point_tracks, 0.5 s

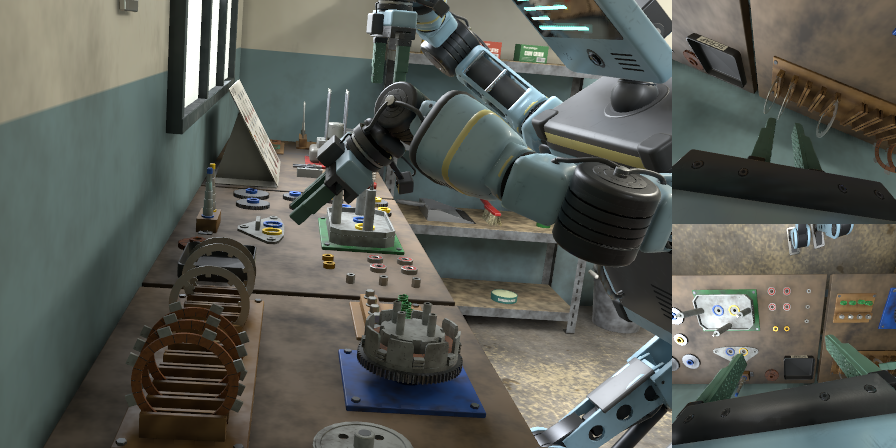R 95 -264 1418, -8 97 24, 27 25 -93, 110. L -52 -21 1126, -72 62 32, 0 46 -89, 24. Base. Camera 434, 8 -97 -24
0: (393.6, 10.3, 1.390)
1: (375.6, 75.5, 1.479)
2: (399.2, 81.1, 1.358)
10: (359.7, 155.1, 1.088)
11: (298.8, 215.4, 1.107)
12: (300.0, 202.0, 1.146)
base: (0.000, 0.000, 0.000)

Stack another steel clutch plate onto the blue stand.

0: (393.5, 10.3, 1.390)
1: (375.5, 75.6, 1.479)
2: (399.2, 81.1, 1.358)
10: (317.1, 194.0, 1.146)
11: (255.3, 249.6, 1.139)
12: (256.7, 241.7, 1.181)
